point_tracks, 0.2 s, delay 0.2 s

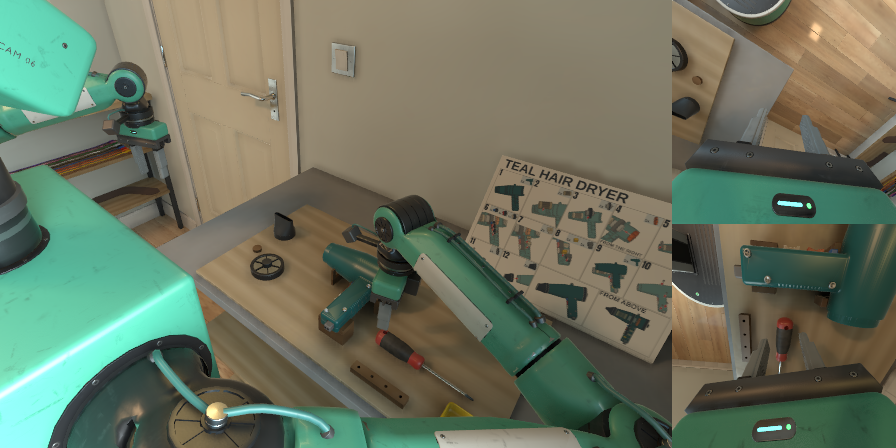R 96 165 708, -4 81 59, 40 -53 75, 44. L -445 -130 926, -2 82 57, -94 -20 26, 50. Base. Camera 651, 2 -81 -58
0: (395.3, 263.4, 0.638)
1: (381.4, 324.0, 0.684)
2: (391.9, 299.7, 0.732)
10: (138.6, 121.6, 0.857)
11: (140.7, 167.2, 0.935)
12: (164.3, 171.9, 0.917)
base: (0.000, 0.000, 0.000)

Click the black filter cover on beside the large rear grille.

0: (344.8, 230.4, 0.680)
1: (344.0, 291.2, 0.723)
2: (344.6, 268.3, 0.776)
10: (138.9, 121.7, 0.858)
11: (141.0, 167.2, 0.936)
12: (164.5, 171.9, 0.918)
